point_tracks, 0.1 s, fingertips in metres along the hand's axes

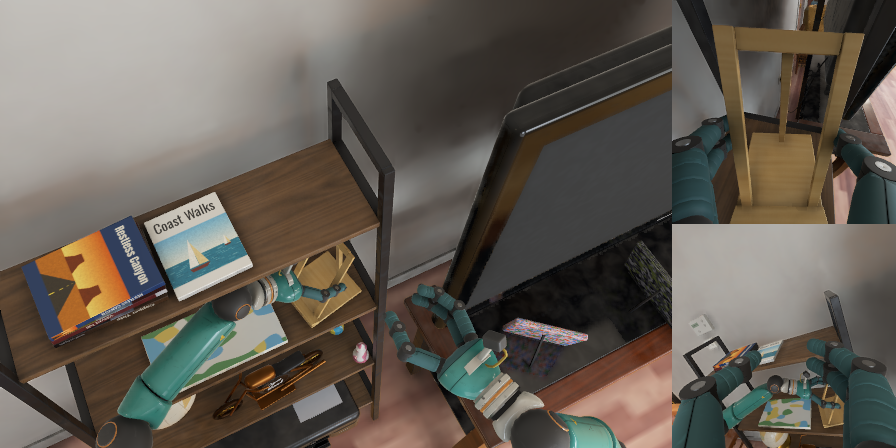R 102 119 906, -67 -65 36, 70 -38 60, 49, tips 0 -34 145, 12 33 147, -12 33 147. L -29 89 1339, 68 -22 70, 61 70 -37, 99, tips 0 59 146, 12 -57 147, -12 -57 147. Camera 2235, 0 -47 -88
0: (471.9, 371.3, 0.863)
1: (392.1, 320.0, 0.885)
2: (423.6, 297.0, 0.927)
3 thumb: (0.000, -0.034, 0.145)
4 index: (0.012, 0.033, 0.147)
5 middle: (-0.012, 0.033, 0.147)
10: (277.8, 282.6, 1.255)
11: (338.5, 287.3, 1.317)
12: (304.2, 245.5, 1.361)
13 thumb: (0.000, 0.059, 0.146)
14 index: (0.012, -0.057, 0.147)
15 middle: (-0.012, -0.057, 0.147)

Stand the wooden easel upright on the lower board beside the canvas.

0: (472.0, 371.4, 0.863)
1: (392.2, 320.0, 0.885)
2: (423.6, 297.1, 0.927)
10: (277.9, 282.9, 1.257)
11: (336.3, 285.3, 1.322)
12: (306.3, 248.7, 1.361)
13 thumb: (0.000, 0.036, 0.147)
14 index: (0.012, -0.039, 0.148)
15 middle: (-0.012, -0.039, 0.148)
